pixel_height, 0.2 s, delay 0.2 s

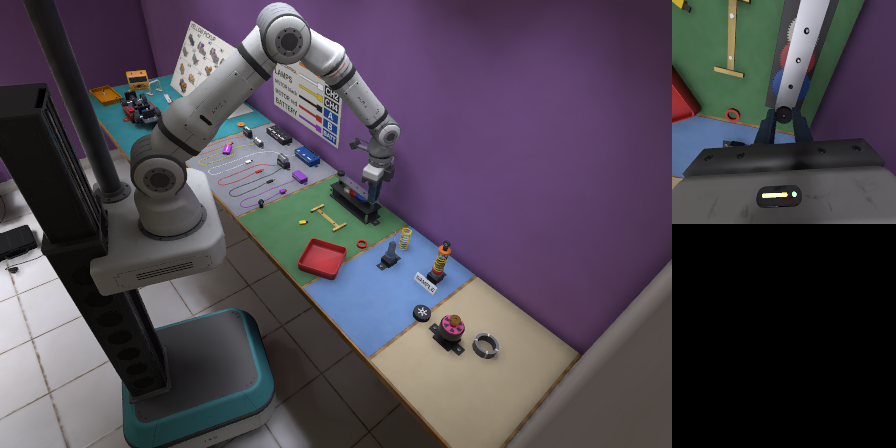R 165 758 963, 0 100 0, 52 0 86, 23. Base. Camera 853, 4 67 74, 100 -7 0

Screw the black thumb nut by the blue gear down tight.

R373194095500539500515 B500500500
